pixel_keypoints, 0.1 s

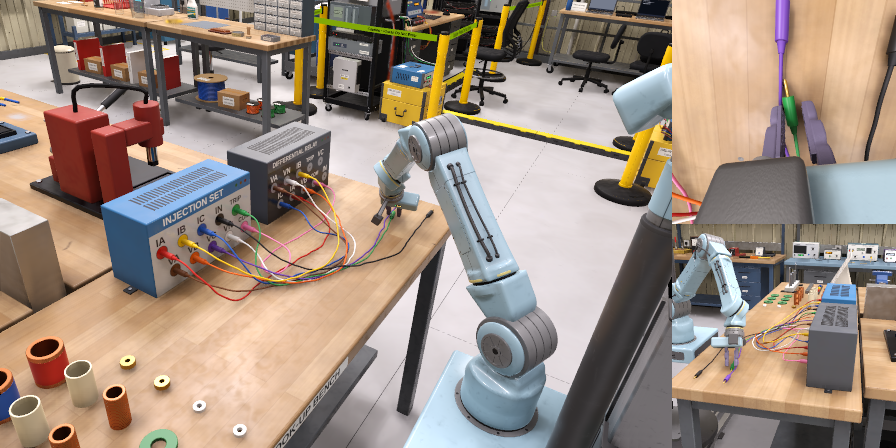R 163 -38 1489, 8 52 85, 96 20 -21, 19. Camera 1596, 6 -87 -50

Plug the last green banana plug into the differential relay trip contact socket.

R557446500550479500563483500
